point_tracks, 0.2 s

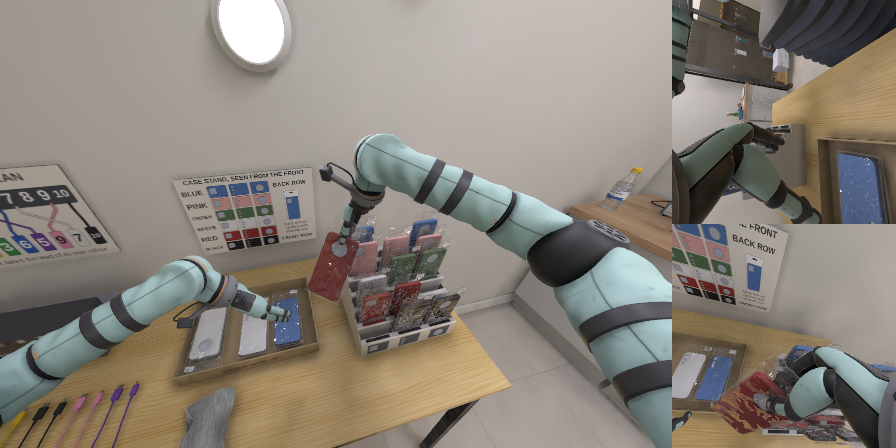R 18 32 505, -35 91 23, 22 -16 96, 6, tips 13 27 105, 20 46 106, 6 46 105. L -164 210 541, 15 43 89, -94 -21 26, 81, tips 13 11 103, 18 -88 105, 3 -89 105. Base. Head 6 32. Camera 674, 0 -82 -57
0: (363.2, 187.0, 0.477)
1: (341.8, 238.6, 0.492)
2: (344.0, 236.1, 0.517)
3: (0.013, 0.027, 0.105)
4: (0.020, 0.046, 0.106)
5: (0.006, 0.046, 0.105)
10: (241.2, 304.5, 0.434)
11: (249.7, 303.4, 0.554)
12: (285.7, 316.5, 0.527)
13: (0.013, 0.011, 0.103)
14: (0.018, -0.088, 0.105)
15: (0.003, -0.089, 0.105)
base: (0.000, 0.000, 0.000)
head: (0.106, 0.557)

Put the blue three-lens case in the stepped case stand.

0: (384.3, 173.5, 0.455)
1: (363.9, 228.0, 0.480)
2: (364.2, 225.6, 0.499)
3: (0.014, 0.039, 0.101)
4: (0.019, 0.040, 0.103)
5: (0.005, 0.039, 0.102)
10: (251.6, 299.3, 0.467)
11: (253.4, 306.1, 0.579)
12: (289.8, 313.9, 0.560)
14: (0.018, -0.089, 0.104)
15: (0.003, -0.090, 0.105)
base: (0.000, 0.000, -0.001)
head: (0.106, 0.559)
